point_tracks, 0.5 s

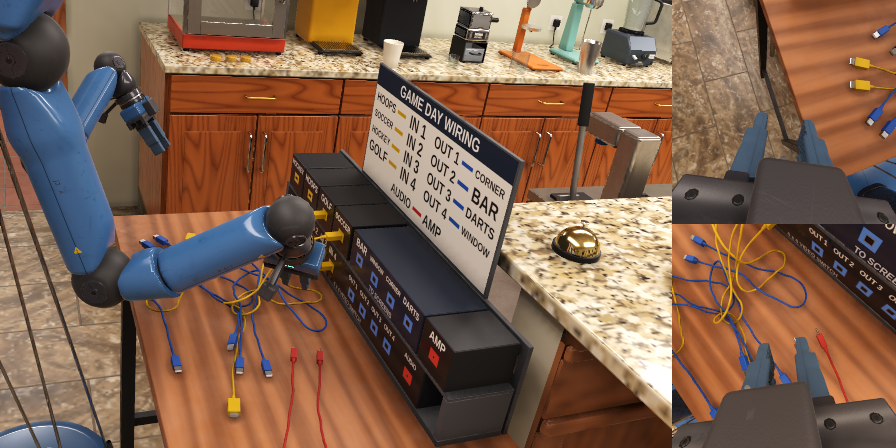R -70 96 1312, -1 46 89, 96 24 -12, 25. L -439 -194 1841, 47 82 32, -10 41 -91, 34. Base. Camera 1662, 14 -89 -44
0: (292.7, 248.4, 1.205)
1: (283.7, 273.9, 1.314)
2: (307.7, 280.2, 1.309)
10: (133.0, 103.6, 1.802)
11: (156.3, 148.9, 1.817)
12: (163.1, 142.1, 1.865)
base: (0.000, 0.000, 0.000)

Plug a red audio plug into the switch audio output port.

0: (299.5, 263.1, 1.234)
1: (286.3, 297.8, 1.331)
2: (310.9, 300.2, 1.331)
